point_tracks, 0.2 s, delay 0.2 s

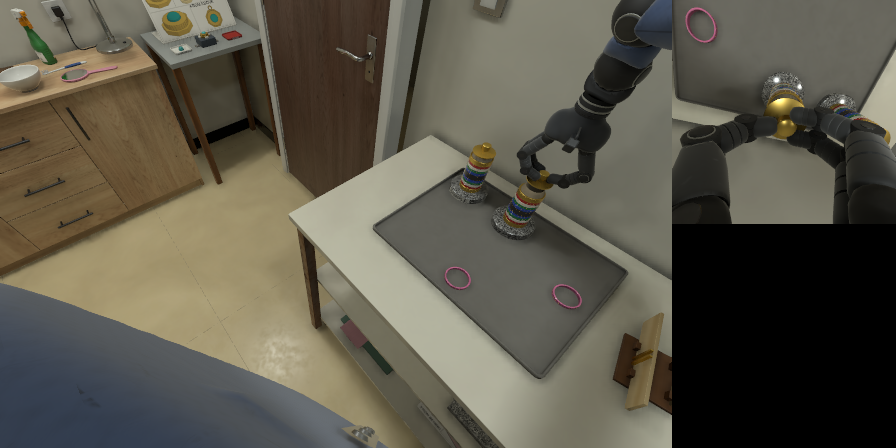R 487 -108 768, -2 62 78, -76 -52 39, 11, tips 0 -18 158, 15 16 160, -15 14 159. Camera 704, -1 -64 -77
0: (571.8, 134.9, 0.674)
1: (548.4, 180.3, 0.762)
2: (535.2, 174.3, 0.774)
3: (0.000, -0.018, 0.158)
4: (0.015, 0.016, 0.160)
5: (-0.015, 0.014, 0.159)

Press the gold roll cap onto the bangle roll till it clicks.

0: (568.6, 139.3, 0.683)
1: (543.5, 182.5, 0.773)
2: (535.0, 178.6, 0.781)
3: (0.000, -0.011, 0.153)
4: (0.015, 0.009, 0.156)
5: (-0.015, 0.008, 0.156)
